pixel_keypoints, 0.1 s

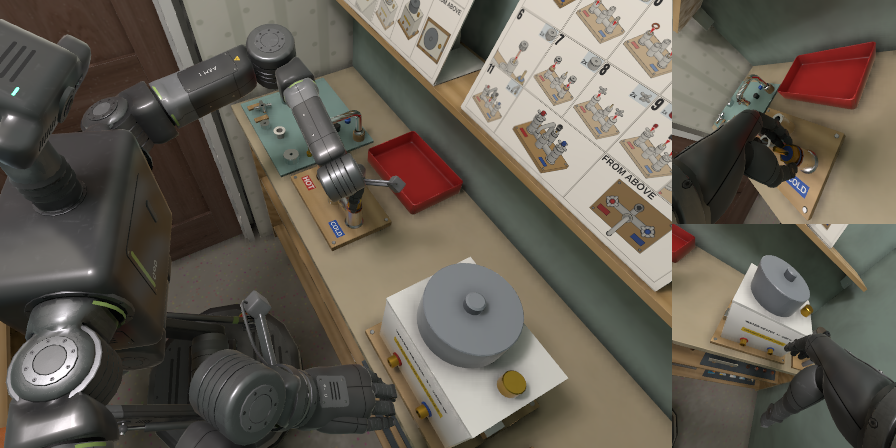R 9 246 557, 2 57 82, 99 -15 8, 96, tips 15 -12 123, 21 106 124, 4 106 125, -13 107 122, -28 104 102. L 44 -57 927, 3 57 82, -14 82 -56, 26, tips 15 -23 124, 24 -64 125, 6 -64 126, -10 -40 66, -22 -39 59. Base. Camera 834, -2 -57 -82

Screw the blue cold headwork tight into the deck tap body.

R505728499465770499545747499t500500500 L518410500516472502519453498t501495499i500502500m500501499r500500500l500500500 B500500500
